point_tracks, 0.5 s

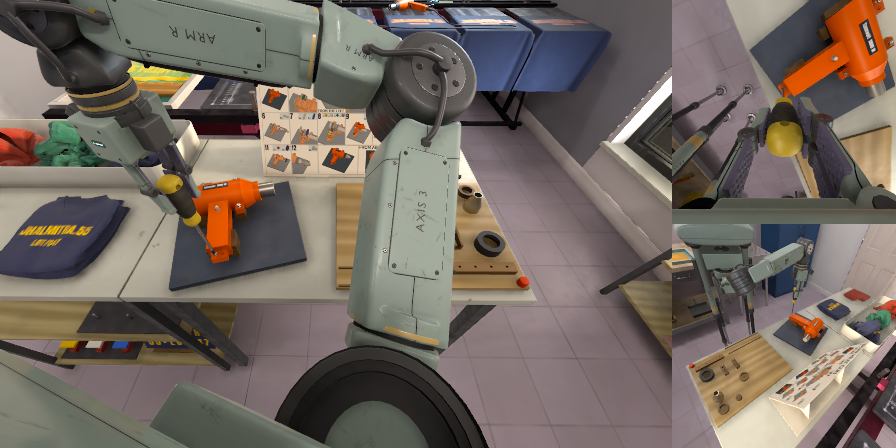R -258 -47 421, 1 63 78, 33 -73 59, 31. Base. Head 20 50. Camera 536, 0 -64 -77
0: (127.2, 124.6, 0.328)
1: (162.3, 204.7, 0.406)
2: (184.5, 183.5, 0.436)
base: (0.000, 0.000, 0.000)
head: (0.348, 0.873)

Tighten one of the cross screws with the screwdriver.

0: (132.6, 124.5, 0.334)
1: (164.4, 194.5, 0.425)
2: (190.7, 192.5, 0.426)
